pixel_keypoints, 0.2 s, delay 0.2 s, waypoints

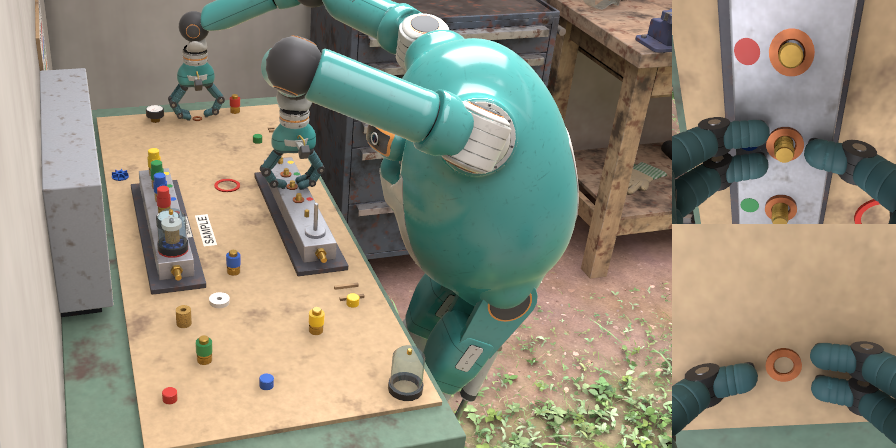R -347 -266 2256, -5 85 52, -96 10 -25, 32, tips 0 -25 130, 12 24 131, -12 24 131. L -91 -77 1879, -5 85 52, -96 10 -26, 21, tips 0 21 130, 12 -17 131, -12 -17 131. Base. Camera 973, 5 -85 -52

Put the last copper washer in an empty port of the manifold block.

R360277501369343501354344502t500505500i500492500m500491500 L453349479432431476470426482t500519511i500476515m500476515 B500500500
